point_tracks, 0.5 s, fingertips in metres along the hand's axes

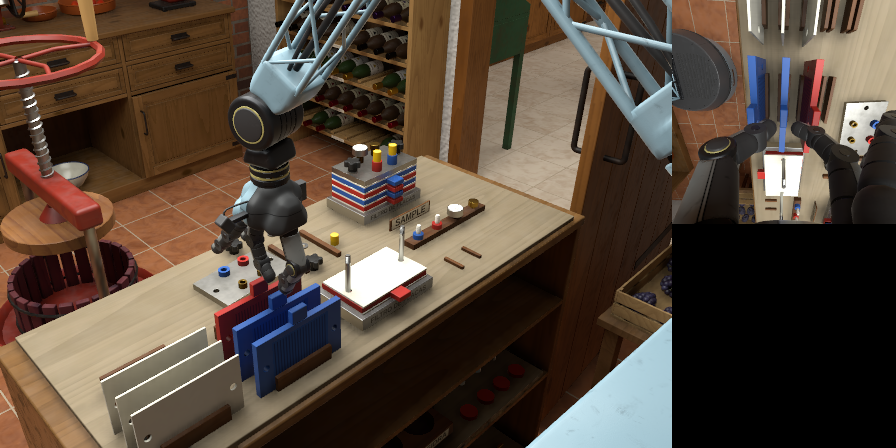R -97 84 1090, 1 86 51, -68 -37 63, 19, tips 0 -23 176, 30 123 158, 0 20 178, -30 123 159. Base. Camera 810, -1 -86 -51
0: (271.5, 210.5, 1.028)
1: (283.2, 279.2, 1.077)
2: (268.3, 269.2, 1.102)
3 thumb: (0.000, -0.023, 0.176)
4 index: (0.030, 0.123, 0.158)
5 middle: (0.000, 0.020, 0.178)
6 ring: (-0.030, 0.123, 0.159)
base: (0.000, 0.000, 0.000)

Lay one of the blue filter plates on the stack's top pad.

0: (270.8, 211.6, 1.029)
1: (282.6, 280.3, 1.078)
2: (267.8, 270.4, 1.102)
4 index: (0.030, 0.125, 0.157)
6 ring: (-0.030, 0.125, 0.156)
